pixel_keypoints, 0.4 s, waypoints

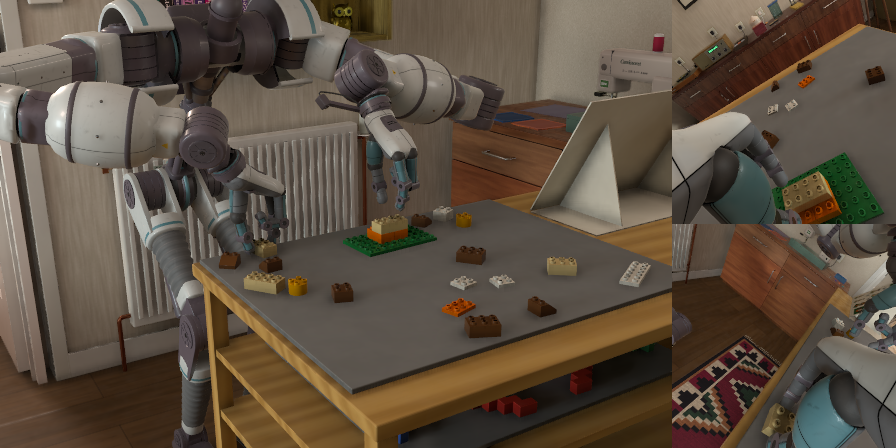R -144 32 1529, 3 95 31, 77 -22 60, 15, tips 22 33 153, 23 83 155, 9 54 92. L 109 -51 1567, 2 94 33, -61 -25 75, 18, tips 21 -31 153, 23 -84 155, 9 -55 93. Base. Camera 546, -2 -95 -32

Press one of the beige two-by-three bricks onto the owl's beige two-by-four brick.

R421426499420519501429514496t502526492i504475492m500500496 L577359528574441530578451523t500503500i500497501m500500500 B500500500
